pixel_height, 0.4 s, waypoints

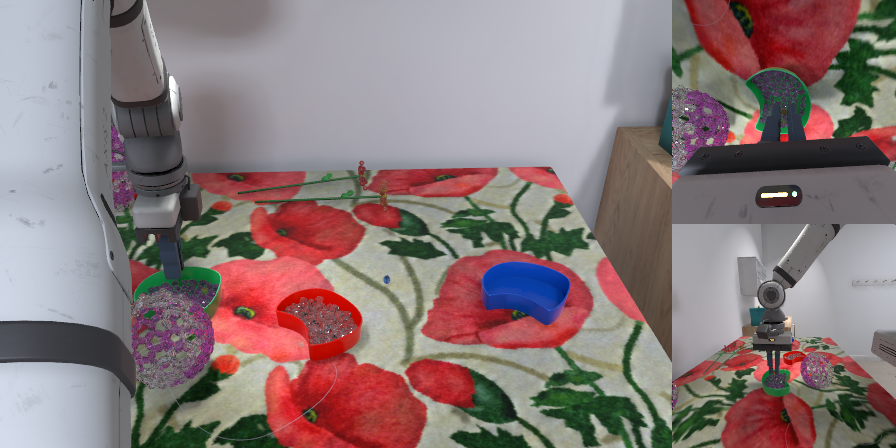R -214 532 738, 0 100 1, -3 -1 100, 9. Camera 590, 0 54 84, 100 1 0

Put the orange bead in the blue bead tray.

R173264059499500501501
